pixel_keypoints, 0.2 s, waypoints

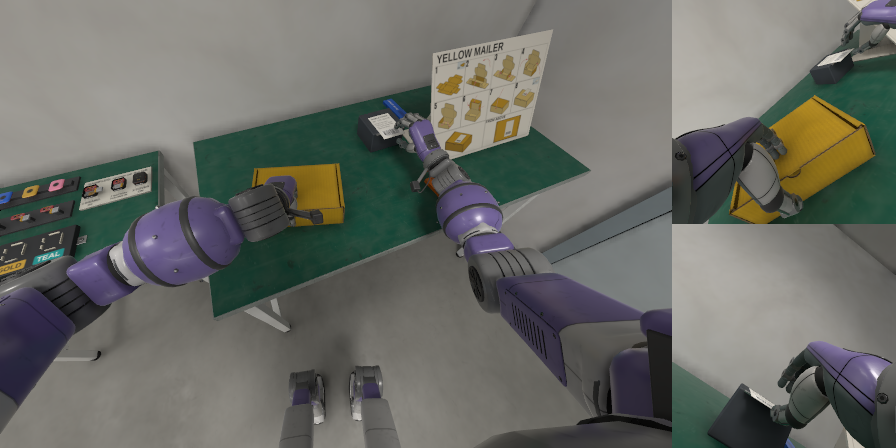R 192 -272 674, -33 -43 84, -19 -84 -50, 27, tips 15 26 124, 21 67 125, 4 68 126, -12 68 122. L -107 -39 551, -1 39 92, 8 92 -39, 62, tips 15 -9 124, 21 -85 126, 4 -87 125, -13 -85 122. Base. Head -4 59. Camera 1316, 0 -52 -86

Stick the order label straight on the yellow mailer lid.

R584368535560372526559353534t500500500i500499500m500499500r500499500 L445435504456497505456457500t500500500i500500500m500504499r500499500 B500500500
